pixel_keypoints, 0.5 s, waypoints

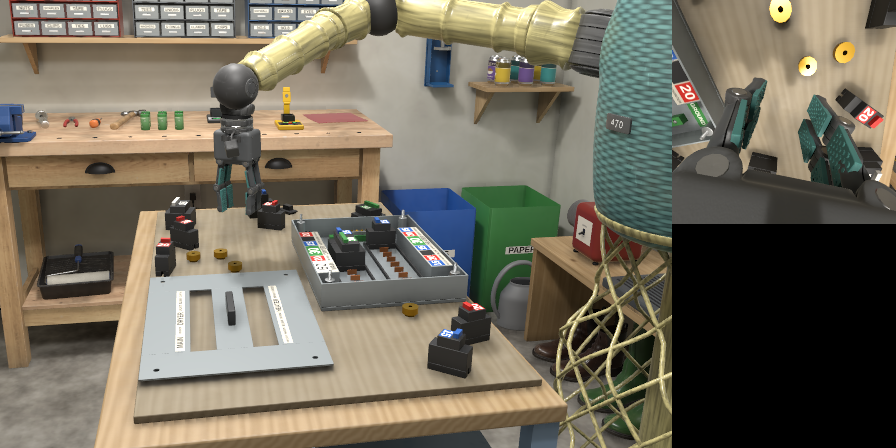R -195 -44 1451, -1 95 31, -95 -11 29, 48. Base. Camera 528, 2 -95 -31

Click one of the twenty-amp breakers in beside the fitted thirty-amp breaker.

R339383516353473510331465522 B500500500
